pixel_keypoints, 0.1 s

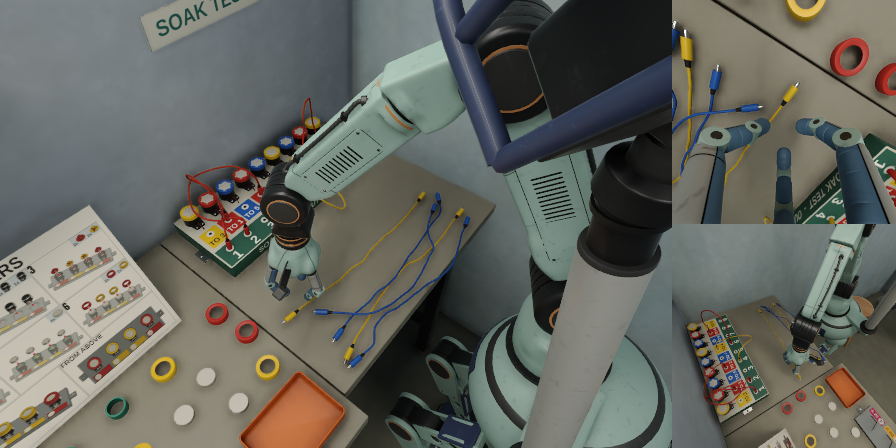R -73 120 849, -1 66 76, -76 -50 42, 35, tips 0 -27 147, 21 12 147, -23 13 146. Base. Camera 781, -3 -65 -76

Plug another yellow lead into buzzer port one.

R456534500471601502451581498t500501499i500500500m500500500 B500500500
